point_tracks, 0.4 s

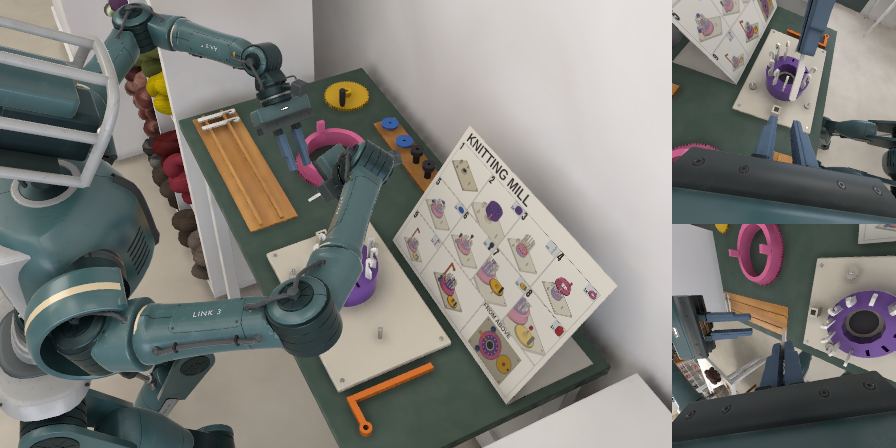R -18 -62 1303, -34 15 93, 58 81 8, 4. L -73 -122 1393, 33 93 16, -85 37 -38, 20. Base. Camera 1143, 0 -67 -74
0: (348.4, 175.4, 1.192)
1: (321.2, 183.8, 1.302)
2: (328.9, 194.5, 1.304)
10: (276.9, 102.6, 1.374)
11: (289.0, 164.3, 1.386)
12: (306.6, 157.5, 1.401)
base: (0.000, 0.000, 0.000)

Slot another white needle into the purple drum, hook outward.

0: (360.3, 171.2, 1.158)
1: (337.2, 208.7, 1.255)
2: (348.2, 211.1, 1.258)
10: (250.1, 88.7, 1.430)
11: (266.6, 146.5, 1.461)
12: (278.7, 138.3, 1.486)
